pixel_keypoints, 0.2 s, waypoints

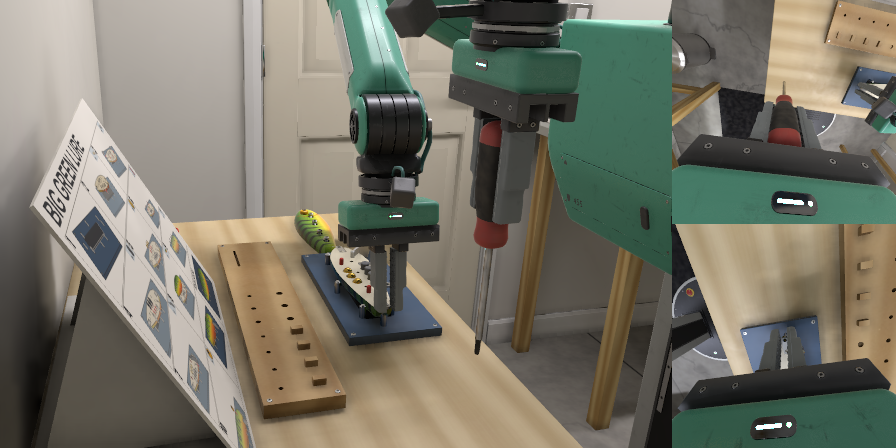R 62 93 790, 1 98 18, -96 6 -26, 9. L 128 -19 526, -3 94 34, -26 -33 90, 29. Base. Camera 387, 3 -94 -34

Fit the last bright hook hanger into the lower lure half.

R552469496561614499541617501 L674232500646452491669473509 B500500500
